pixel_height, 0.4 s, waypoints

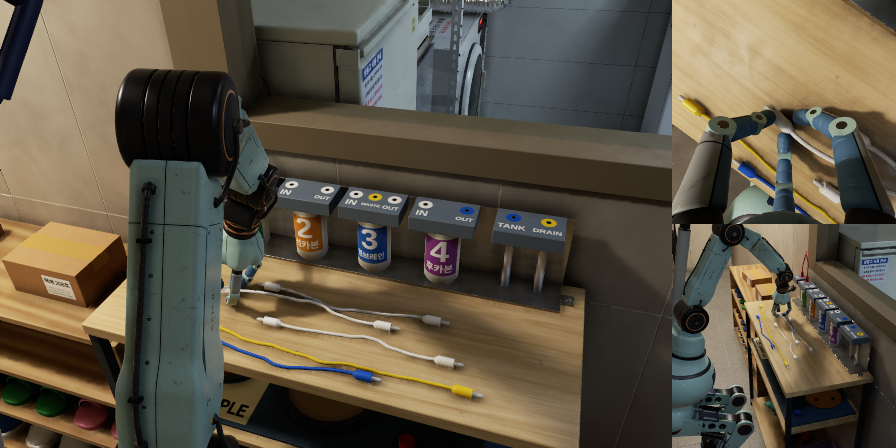R -231 699 822, -28 95 11, 90 30 -31, 25, tips 0 -20 145, 18 10 146, -18 11 146. Base. Camera 718, -3 57 82, 100 5 0

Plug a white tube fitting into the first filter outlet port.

R229288016500500499497t500496502i497498500m504497500 B500500500
